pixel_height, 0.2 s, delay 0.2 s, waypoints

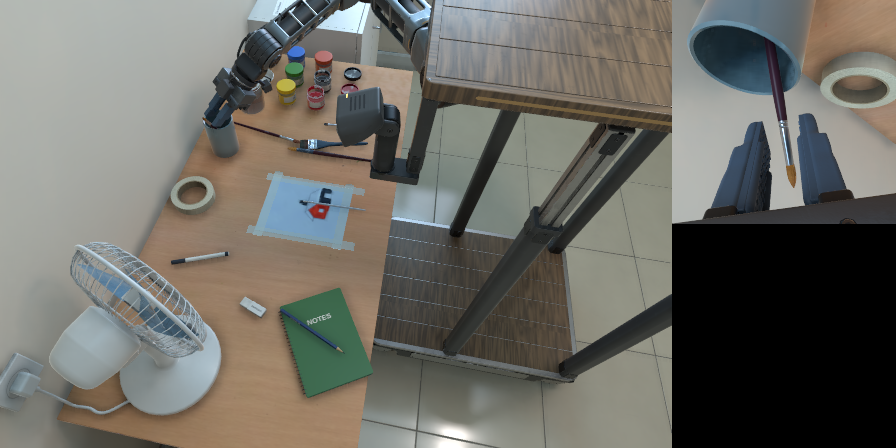R -306 790 845, -64 73 -23, 62 31 -72, 24. Camera 951, 1 84 55, 100 -1 0

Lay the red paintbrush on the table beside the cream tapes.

R211119153500500500500
